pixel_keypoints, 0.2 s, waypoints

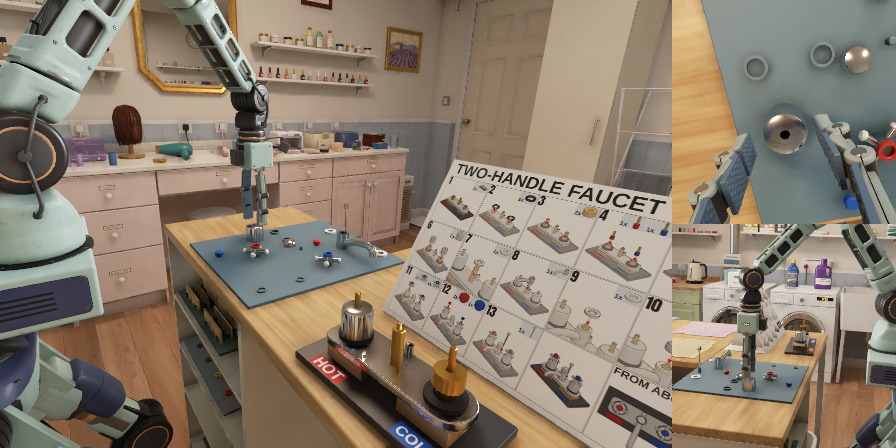R -206 -26 971, -3 95 31, 64 26 -72, 58. Base. Camera 362, 3 -95 -31

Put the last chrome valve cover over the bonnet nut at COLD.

R417423505411487504426498504 B500500500
